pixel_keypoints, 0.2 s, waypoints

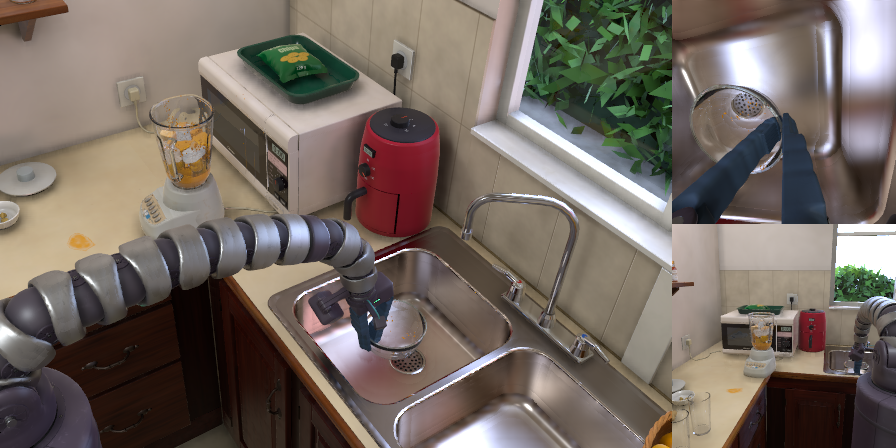R 72 275 1674, 11 71 69, -83 45 -34, 6. Camera 2133, 4 -77 -63

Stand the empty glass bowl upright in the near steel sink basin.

R525646515532688514525695516
